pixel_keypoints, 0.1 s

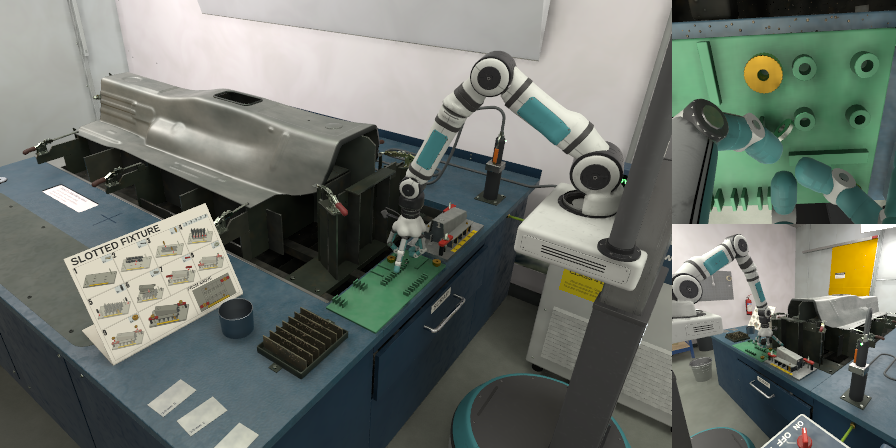R 234 99 1706, 0 86 50, 100 4 -7, 15, tips 0 -16 133, 113 -37 129, 9 12 133, -9 13 133, -112 -37 129. Base. Camera 996, 0 -87 -50

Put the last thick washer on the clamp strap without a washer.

R572499501562545502576546501t500500500i500500500m500501500r500500500l500500500 B500500500
